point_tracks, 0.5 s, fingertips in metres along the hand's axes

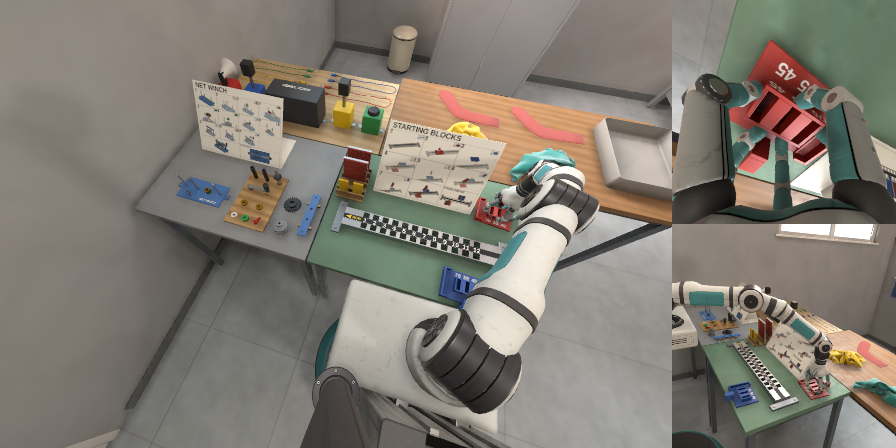R 679 -50 1036, 0 46 89, -76 -58 30, 70, tips 0 -49 146, 32 -10 146, 28 40 146, -21 23 146, -30 -6 145. Base. Camera 926, 0 -46 -89
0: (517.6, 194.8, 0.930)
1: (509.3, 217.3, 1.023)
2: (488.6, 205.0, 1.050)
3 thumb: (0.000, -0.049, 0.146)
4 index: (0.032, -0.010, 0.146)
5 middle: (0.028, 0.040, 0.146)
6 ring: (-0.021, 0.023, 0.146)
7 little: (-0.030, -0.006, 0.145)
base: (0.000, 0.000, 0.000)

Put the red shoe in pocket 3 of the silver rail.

0: (523.5, 194.5, 0.896)
1: (512.4, 216.6, 0.992)
2: (494.6, 206.1, 1.014)
3 thumb: (0.000, -0.031, 0.141)
4 index: (0.008, -0.002, 0.134)
5 middle: (0.014, 0.018, 0.139)
6 ring: (-0.003, 0.010, 0.136)
7 little: (-0.009, -0.006, 0.136)
